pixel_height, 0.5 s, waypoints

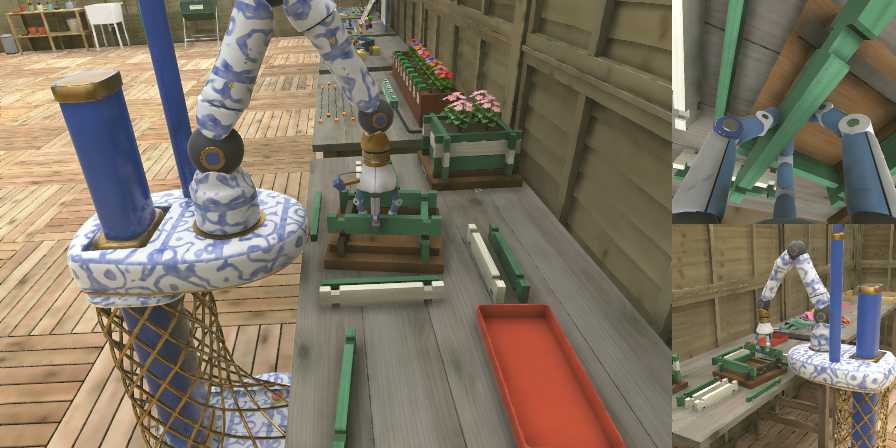R 68 543 957, 0 100 0, 14 0 99, 27, tips 0 -13 148, 21 15 147, -22 15 147. Base. Camera 661, -3 49 87, 100 5 0

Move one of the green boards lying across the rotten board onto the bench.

R376256115500489501485t500515492i497490498m504489497 B500500500
